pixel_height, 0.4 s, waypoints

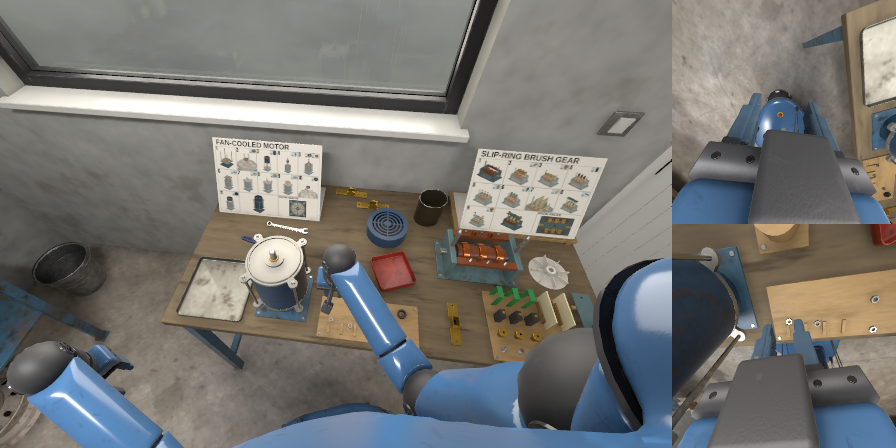R -8 810 366, -7 99 10, 99 7 -7, 26. L -498 729 124, -14 98 10, 58 0 81, 58. Base. Head -13 53. Camera 953, 0 80 60, 100 0 0

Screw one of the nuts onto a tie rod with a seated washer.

R330313061487525495500 L111377224 B500500500 E501500
